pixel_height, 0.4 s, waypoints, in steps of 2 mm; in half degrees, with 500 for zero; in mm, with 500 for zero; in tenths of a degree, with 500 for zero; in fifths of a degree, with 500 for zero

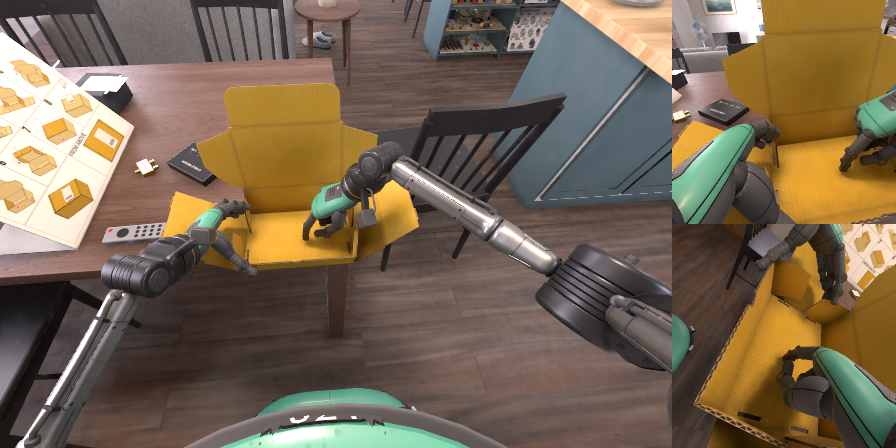R 1 554 367, 14 99 -2, -98 14 13, 0, tips 33 78 95, 29 110 121, 6 40 64, -10 38 58, -22 37 55. L -170 507 324, 54 81 23, 24 11 -96, 96, tips 21 30 113, 22 -116 118, 3 -116 119, -12 -114 117, -28 -111 98. Base. Head -4 50. Camera 1324, 1 82 58, 100 -1 0

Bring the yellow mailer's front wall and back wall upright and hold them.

R338237377498499492501t500500500i498476505m500500500r500500500l501500500 L246232409499499500500t494493504i498505503m501503502r500505503l500504502 B500500500 E500500
